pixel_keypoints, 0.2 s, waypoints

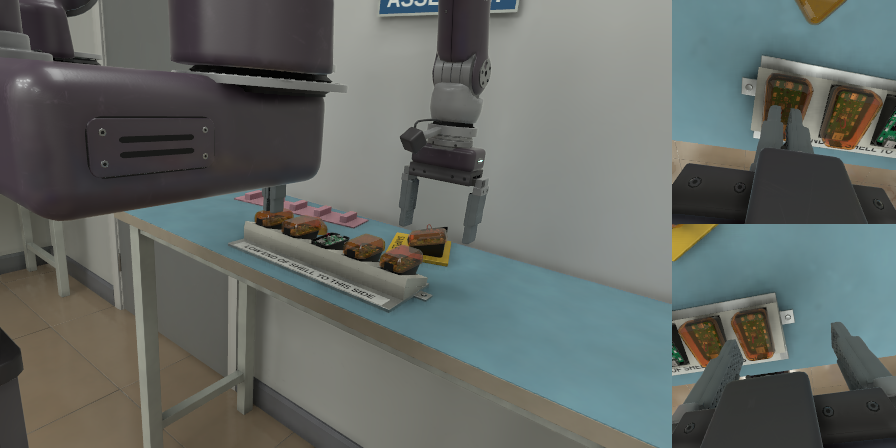R 154 3 668, -9 95 29, 79 24 -56, 94. L -123 -37 854, -8 95 30, 78 24 -57, 8. Base. Camera 302, 8 -95 -30

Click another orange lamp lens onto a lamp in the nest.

R611384502566488502634514502 L441363498445458495434453501 B500500500
